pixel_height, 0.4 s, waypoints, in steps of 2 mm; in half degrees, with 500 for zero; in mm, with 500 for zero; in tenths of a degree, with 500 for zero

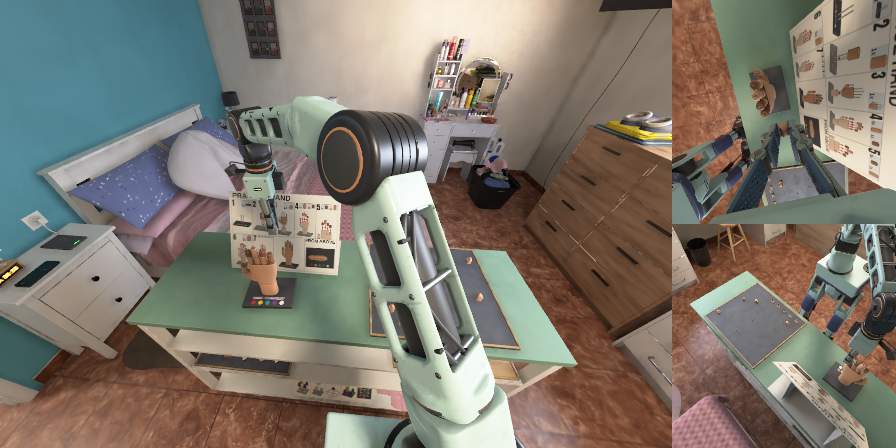R -182 434 507, 0 100 0, -2 0 100, 17. Base. Camera 1543, 0 65 76, 100 0 0

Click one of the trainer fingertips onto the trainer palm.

R234234552500502500483 B500500500
